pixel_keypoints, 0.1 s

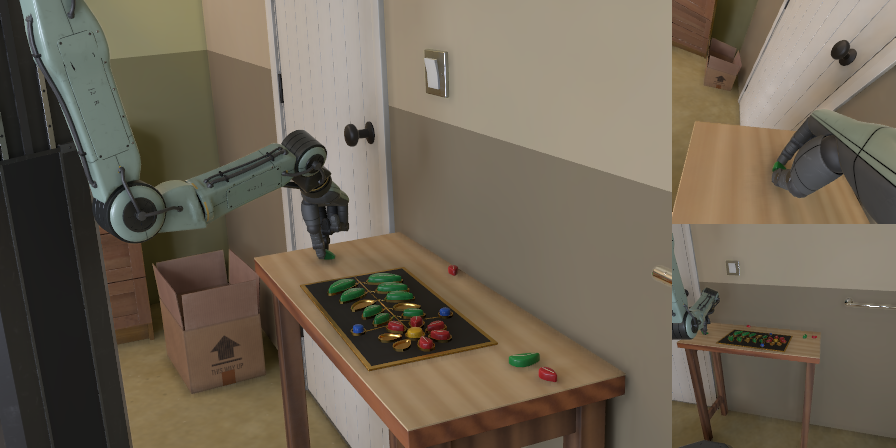R -26 49 1750, 7 95 31, 30 -31 90, 0, tips 20 41 149, 22 68 150, 8 52 85, -13 49 75. Base. Camera 575, -7 -96 -29

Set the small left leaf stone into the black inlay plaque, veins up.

R479454491485537498487530498t501508498i501492497m500500496r500501497 B500500500
